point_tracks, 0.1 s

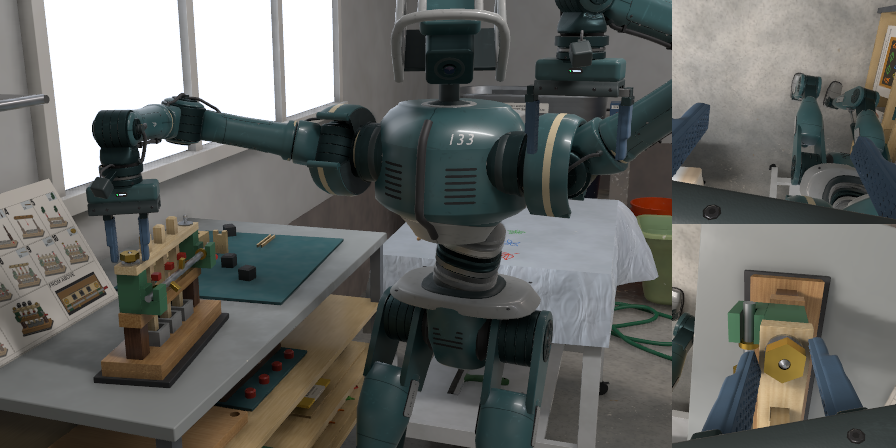R -344 49 1332, 3 96 27, -99 6 -10, 39. L 332 -106 1105, 2 97 26, -87 -11 49, 110. Base. Camera 613, -2 -97 -26
0: (121.7, 182.2, 1.299)
1: (146.9, 251.3, 1.335)
2: (110.9, 253.5, 1.329)
10: (579.5, 58.4, 1.074)
11: (528.4, 143.7, 1.137)
12: (623.4, 149.8, 1.074)
base: (0.000, 0.000, 0.000)

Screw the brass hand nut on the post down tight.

0: (122.1, 182.3, 1.299)
1: (145.6, 248.9, 1.348)
2: (112.0, 256.0, 1.315)
10: (579.8, 58.5, 1.074)
11: (528.6, 143.8, 1.137)
12: (623.7, 149.9, 1.074)
